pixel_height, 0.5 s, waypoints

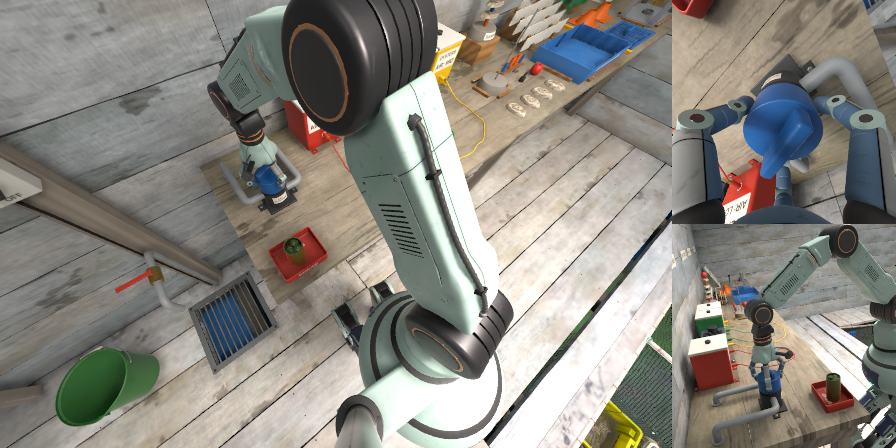R -198 531 427, 1 100 -1, -81 1 58, 73, tips 0 -45 146, 38 22 146, -39 22 146. Base. Camera 645, 0 89 46, 100 0 0

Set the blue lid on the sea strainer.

R268176117501500499518t500491500i509505500m493505500 B500500500
